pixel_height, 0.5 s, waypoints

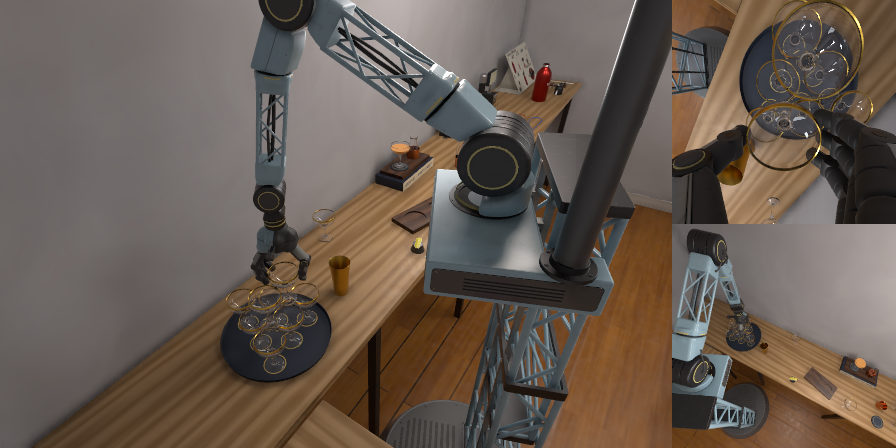R -198 836 938, 0 100 -1, -99 0 16, 88, tips 0 -57 176, 30 47 178, 0 54 178, -30 45 177. Camera 1072, -3 58 82, 100 5 0

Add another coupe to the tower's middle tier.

R283274227500498500502t500499500i500501500m500501500r500501500
